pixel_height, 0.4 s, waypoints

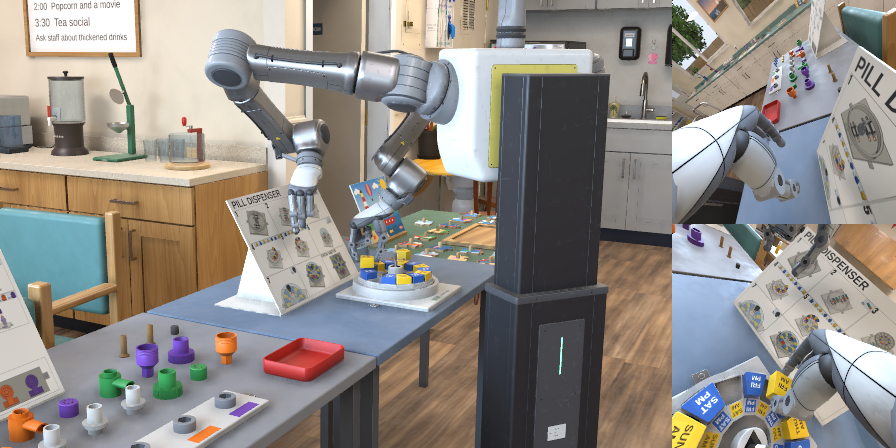R 81 502 2090, 1 100 -1, -100 1 5, 18, tips 14 25 134, 16 71 135, 7 48 68, -11 46 60. L -87 397 1971, 0 100 -1, 13 0 99, 35, tips 13 -15 134, 16 -86 135, 7 -47 80, -11 -43 71. Base. Camera 600, 0 20 98, 100 0 0

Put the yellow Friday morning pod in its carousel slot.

R365260087501501502485t500512498i502489497m500500500r500500500 L298224203t500500500i500500500m500499499r500500500 B500500500
